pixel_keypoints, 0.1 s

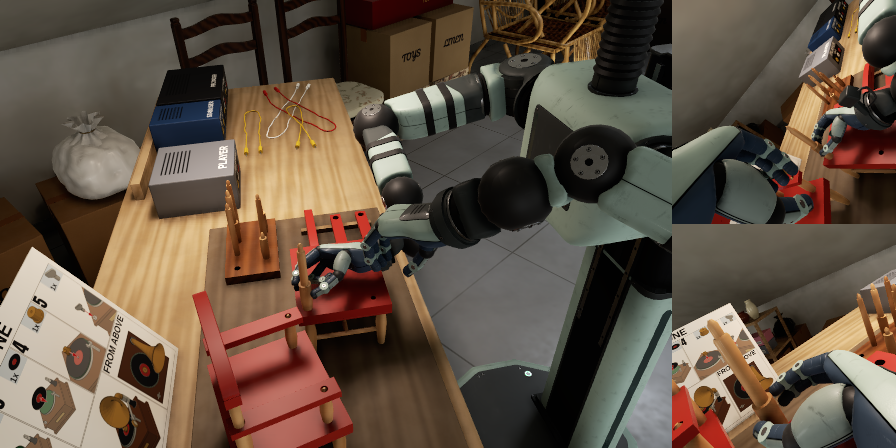R -46 100 815, -60 67 -44, -77 -33 55, 25, tips 13 20 104, 20 57 105, 6 58 105, -8 34 55. L 78 48 651, -12 72 68, 82 45 -34, 20, tips 13 -23 105, 18 -56 106, 4 -56 105, -10 -56 102. Base. Camera 714, -6 -80 -59

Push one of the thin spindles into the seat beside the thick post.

R514515500482601498459583501t500500500i500500500m500499500r500500500 L581445500574568499544542501t500500500i500500500m500499500r500500500 B500500500
